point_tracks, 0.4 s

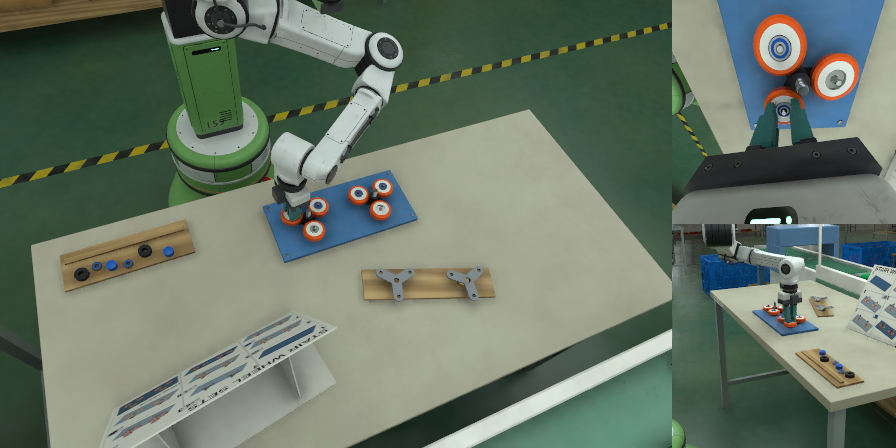R -112 -33 1175, -8 52 85, 51 76 -41, 21. Base. Camera 1041, 8 -52 -85
0: (291.1, 181.9, 1.073)
1: (287.3, 204.1, 1.184)
2: (294.8, 216.0, 1.167)
base: (0.000, 0.000, 0.000)

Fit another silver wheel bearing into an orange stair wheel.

0: (291.2, 182.4, 1.074)
1: (286.0, 202.3, 1.188)
2: (296.2, 218.6, 1.165)
